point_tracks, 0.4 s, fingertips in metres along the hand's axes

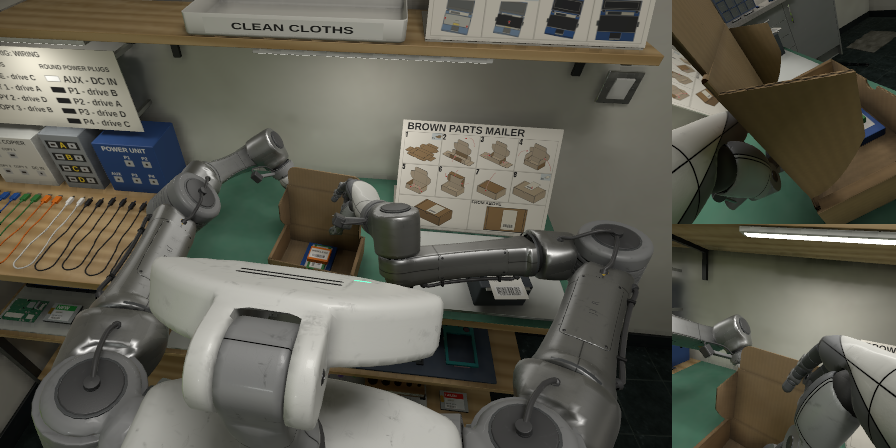R -3 -23 857, -48 34 81, 10 -89 44, 40, tips 12 12 134, 16 89 135, 6 47 80, -11 44 71. L -90 -2 1109, -7 82 57, -97 -18 14, 0, tips 27 -85 102, 31 -119 131, 5 -43 71, -10 -41 63. Base. Camera 1661, 0 -72 -70
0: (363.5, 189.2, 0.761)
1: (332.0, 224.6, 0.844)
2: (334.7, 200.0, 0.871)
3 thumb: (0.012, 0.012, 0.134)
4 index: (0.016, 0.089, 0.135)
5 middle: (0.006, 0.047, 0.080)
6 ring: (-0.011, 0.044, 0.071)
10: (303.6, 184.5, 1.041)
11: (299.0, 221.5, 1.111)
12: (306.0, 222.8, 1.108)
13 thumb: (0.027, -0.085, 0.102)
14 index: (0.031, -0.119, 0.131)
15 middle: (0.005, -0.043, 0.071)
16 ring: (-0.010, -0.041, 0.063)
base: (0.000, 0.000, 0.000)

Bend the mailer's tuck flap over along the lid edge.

0: (371.8, 176.1, 0.760)
1: (337.2, 203.1, 0.851)
2: (340.2, 186.9, 0.866)
3 thumb: (0.014, 0.026, 0.134)
4 index: (0.017, 0.071, 0.136)
6 ring: (-0.010, 0.043, 0.071)
10: (303.4, 184.5, 1.041)
11: (298.9, 221.6, 1.110)
12: (305.8, 222.9, 1.108)
13 thumb: (0.028, -0.086, 0.102)
15 middle: (0.005, -0.043, 0.070)
